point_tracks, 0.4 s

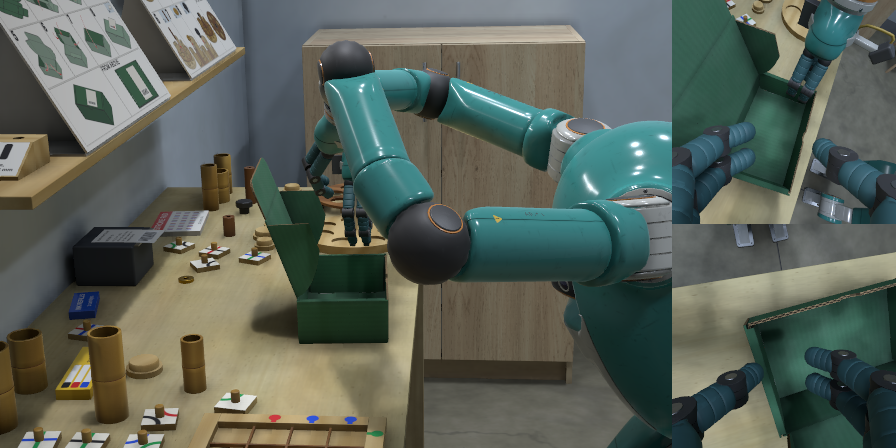R 44 17 1749, 4 99 11, -23 12 -97, 32, tips 0 -25 144, 12 24 146, -12 24 146. L 15 -66 1562, 1 58 81, 96 -24 16, 45, tips 0 31 145, 12 -30 146, -12 -31 146. Base. Camera 635, -3 -96 -29
0: (358.7, 161.1, 1.735)
1: (364.7, 231.5, 1.774)
2: (358.3, 235.6, 1.724)
3: (0.000, -0.025, 0.144)
4: (0.012, 0.024, 0.146)
5: (-0.012, 0.024, 0.146)
10: (345.1, 125.0, 1.464)
11: (366.0, 173.1, 1.567)
12: (324.1, 183.4, 1.556)
13: (0.000, 0.031, 0.145)
14: (0.012, -0.030, 0.146)
15: (-0.012, -0.031, 0.146)
base: (0.000, 0.000, 0.000)

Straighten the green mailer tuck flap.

0: (342.0, 169.3, 1.746)
1: (344.6, 235.8, 1.801)
2: (343.5, 244.1, 1.743)
3: (0.000, -0.029, 0.145)
4: (0.012, 0.028, 0.146)
5: (-0.012, 0.028, 0.146)
10: (302.1, 104.8, 1.478)
11: (329.3, 151.0, 1.581)
12: (286.1, 152.0, 1.584)
13: (0.000, 0.032, 0.146)
15: (-0.012, -0.030, 0.146)
